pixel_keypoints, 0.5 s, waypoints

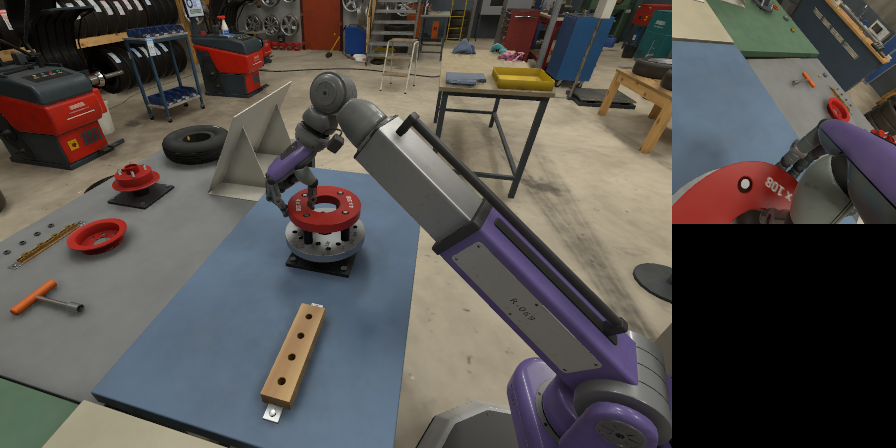R -84 -33 669, 13 80 59, -98 19 -3, 35, tips 13 16 122, 22 65 123, 4 66 123, -8 29 64, -17 30 57. Camera 492, -1 -81 -59

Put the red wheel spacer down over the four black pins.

R443396504468473503449480504t505544481i499477493m501477488r500499499l501500501
